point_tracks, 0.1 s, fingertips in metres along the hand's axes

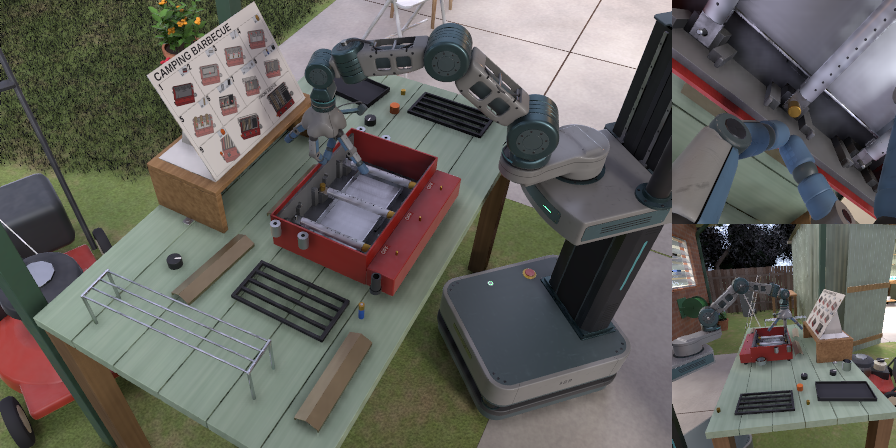R -29 -175 1567, 1 70 72, -56 60 -57, 0, tips 0 -7 157, 120 0 142, 0 8 157, -117 0 144. Base. Camera 1167, -1 -69 -72
0: (322.8, 118.2, 1.481)
1: (326.2, 153.9, 1.573)
2: (321.8, 158.1, 1.561)
3 thumb: (0.000, -0.007, 0.157)
4 index: (0.120, 0.000, 0.142)
5 middle: (0.000, 0.008, 0.157)
6 ring: (-0.117, 0.000, 0.144)
base: (0.000, 0.000, 0.000)

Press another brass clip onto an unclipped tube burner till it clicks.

0: (330.7, 104.6, 1.504)
1: (337.5, 138.4, 1.602)
2: (325.6, 146.9, 1.577)
3 thumb: (0.000, -0.025, 0.158)
4 index: (0.123, 0.000, 0.139)
5 middle: (0.000, 0.024, 0.158)
6 ring: (-0.124, 0.000, 0.138)
